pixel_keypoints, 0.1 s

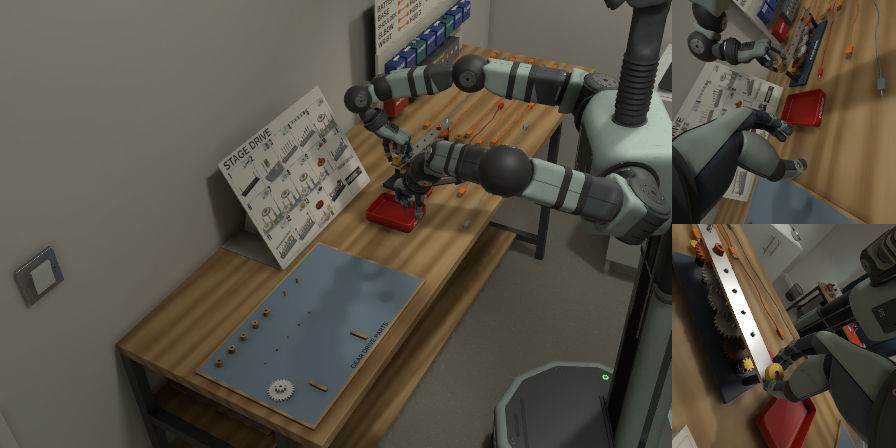R 163 -174 1994, 7 78 62, 97 9 -21, 22, tips 12 20 105, 20 54 105, 6 55 105, -9 36 47. L 177 -34 1756, 6 79 61, 36 56 -75, 36, tips 13 -15 104, 20 -63 105, 6 -64 105, -9 -34 56. Base. Camera 1203, -7 -79 -62

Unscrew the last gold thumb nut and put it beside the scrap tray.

R560341501553397505568404496t500497499i500505500m500505500r500500502 L575413500581488499569466502t500500500i500500500m500500500r500500500 B500500500
